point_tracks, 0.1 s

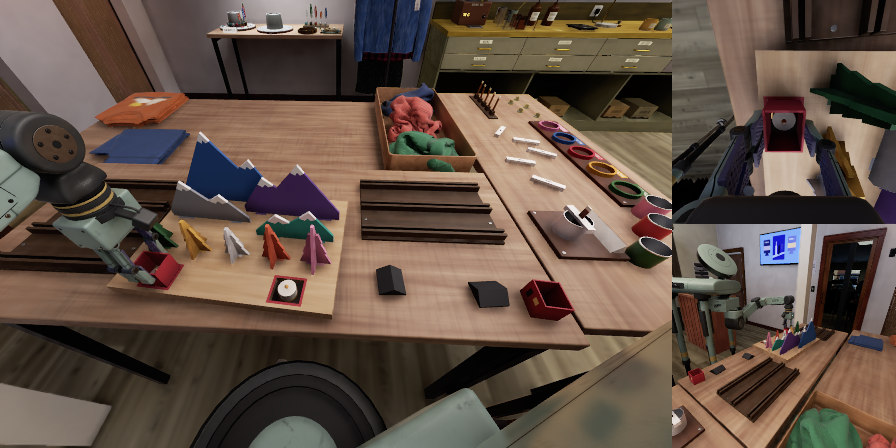R -357 73 463, 0 68 73, 13 -73 68, 46. Base. Camera 1308, 0 -68 -73
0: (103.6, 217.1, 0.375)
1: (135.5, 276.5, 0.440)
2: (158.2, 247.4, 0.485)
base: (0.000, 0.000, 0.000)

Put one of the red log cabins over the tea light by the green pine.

0: (106.4, 219.8, 0.380)
1: (139.5, 275.9, 0.448)
2: (158.3, 251.3, 0.486)
